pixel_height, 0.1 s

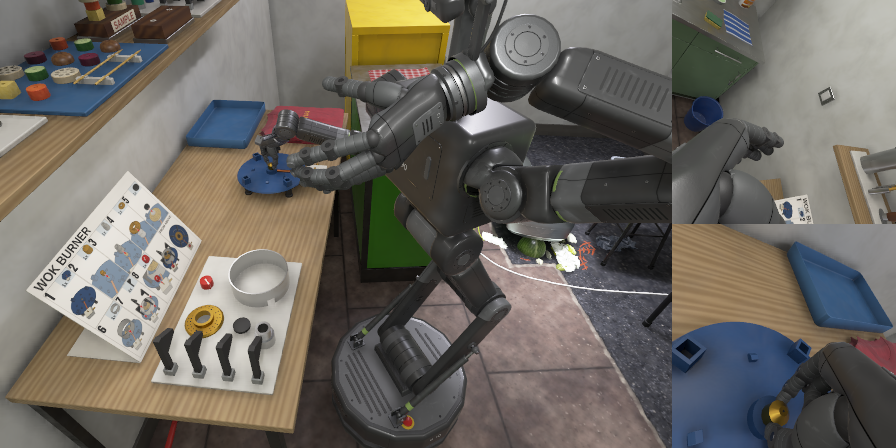R -244 821 1222, 0 100 0, -69 1 72, 9, tips 15 30 124, 16 63 125, 6 45 63, -10 42 56, -22 42 51. L -23 217 405, -92 16 37, 29 -37 88, 96, tips 15 12 123, 21 -106 124, 4 -106 125, -13 -107 122, -28 -104 102. Base. Camera 901, -1 68 74, 100 1 0

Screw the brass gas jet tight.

R270163081501534500491t503512497i501487496m500499500r500500500l501499500 L315122684500500500500 B500500500
